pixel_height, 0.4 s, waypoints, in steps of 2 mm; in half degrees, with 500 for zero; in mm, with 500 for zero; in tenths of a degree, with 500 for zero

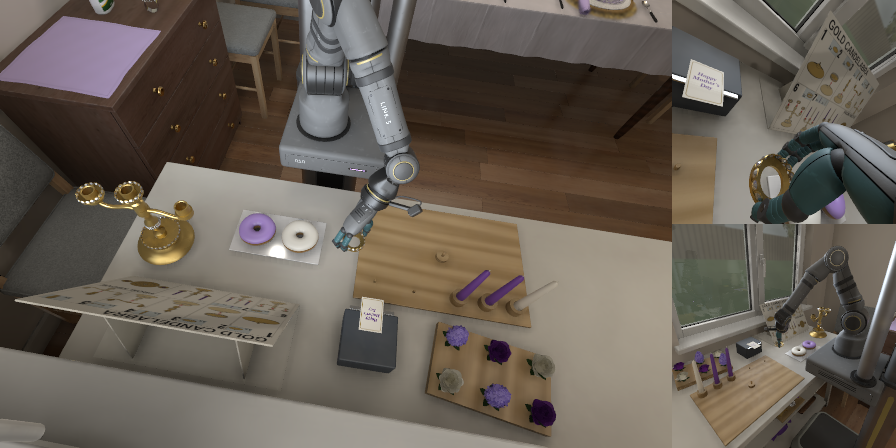R 77 692 375, 0 100 1, -80 0 -59, 49, tips 13 6 105, 18 67 105, 3 67 105. Base. Camera 1597, 4 86 52, 100 -5 0

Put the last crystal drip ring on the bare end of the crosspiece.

R286254468499494500486t501511500i500493499m500498499 B500500500
